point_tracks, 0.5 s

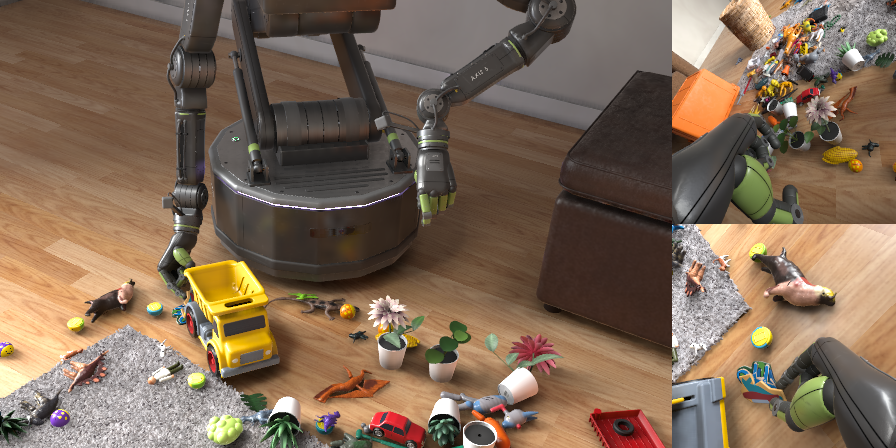R -332 152 1806, 47 83 -29, -82 53 19, 4, tips 15 32 124, 16 57 125, 6 45 64, -10 43 56, -22 42 51. L 175 -12 1627, -4 84 54, -3 -54 84, 31, tips 16 -15 107, 16 -78 107, 6 -44 74, -10 -40 66, -21 -39 60. Camera 1119, 3 -85 -53
0: (164.5, 245.7, 1.841)
1: (190.8, 288.0, 1.803)
2: (182.2, 293.6, 1.808)
3: (0.015, 0.032, 0.124)
4: (0.016, 0.057, 0.125)
5: (0.006, 0.045, 0.064)
6: (-0.010, 0.043, 0.056)
7: (-0.022, 0.042, 0.051)
10: (427.8, 164.4, 1.563)
11: (420.5, 210.3, 1.648)
12: (423.5, 223.7, 1.606)
13: (0.016, -0.015, 0.107)
14: (0.016, -0.078, 0.107)
15: (0.006, -0.044, 0.074)
16: (-0.010, -0.040, 0.066)
17: (-0.021, -0.039, 0.060)

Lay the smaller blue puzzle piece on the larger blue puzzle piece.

0: (163.3, 241.4, 1.845)
1: (193.6, 280.8, 1.806)
2: (176.4, 292.0, 1.814)
3: (0.015, 0.018, 0.124)
4: (0.015, 0.079, 0.125)
5: (0.007, 0.043, 0.074)
6: (-0.010, 0.041, 0.064)
7: (-0.022, 0.040, 0.058)
10: (427.8, 164.4, 1.563)
11: (420.5, 210.3, 1.648)
12: (423.5, 223.6, 1.606)
14: (0.016, -0.079, 0.107)
15: (0.006, -0.043, 0.074)
